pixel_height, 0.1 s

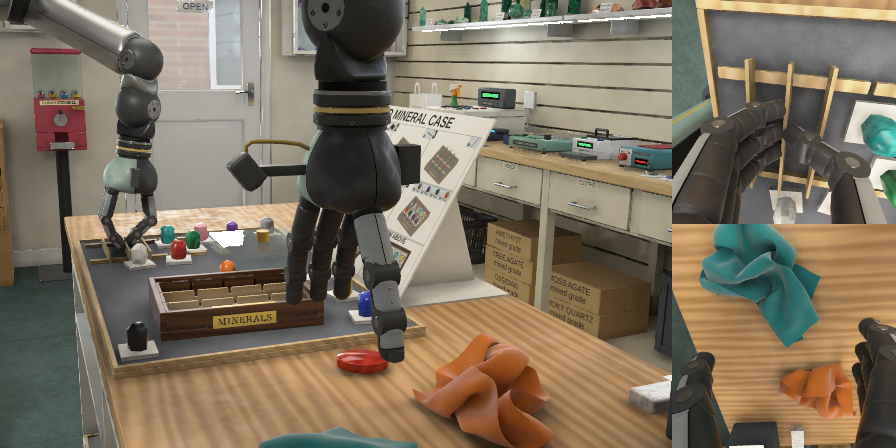R 14 197 588, 1 100 0, -38 1 93, 126, tips 0 -75 145, 23 74 147, 0 74 147, -23 74 147. L -370 313 1308, -13 99 -6, 92 14 37, 0, tips 0 8 143, 23 -6 146, 0 -6 146, -23 -6 146. Base. Camera 345, 0 21 98, 100 -1 0

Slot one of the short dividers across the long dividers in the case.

Ri500500500m500500500r500500500 L124234039500500500501t500474483i500516492m500515493r500516492 B500500500
